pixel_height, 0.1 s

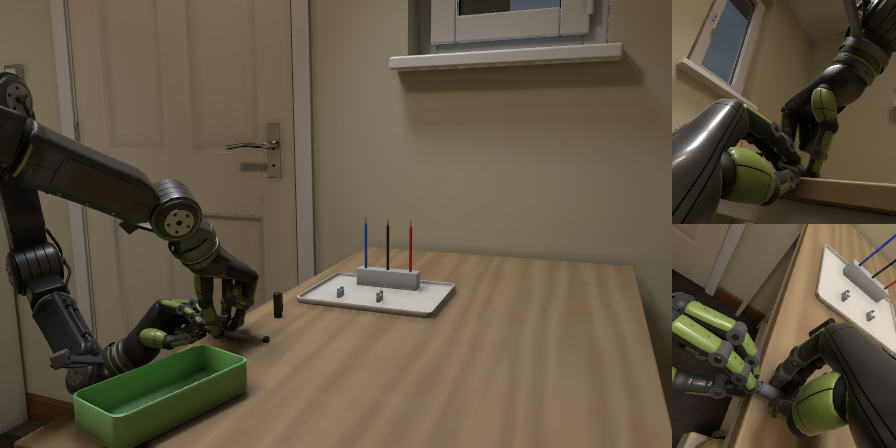R -178 303 859, -1 100 1, 50 0 87, 5, tips 13 34 124, 22 54 125, 4 55 124, -11 43 56, -22 42 51. L -216 311 871, 91 0 -42, -21 87 -46, 1, tips 14 -39 125, 23 -54 125, 6 -55 125, -10 -42 58, -21 -41 52. Base. Camera 317, 0 17 99, 100 2 0

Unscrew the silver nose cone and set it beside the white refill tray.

R220332004500500501495t506532486i499484494m501489495r500500500l500500500 L198327008458499519499t502491497i499502499m501504499r500500500l500500500 B500500500
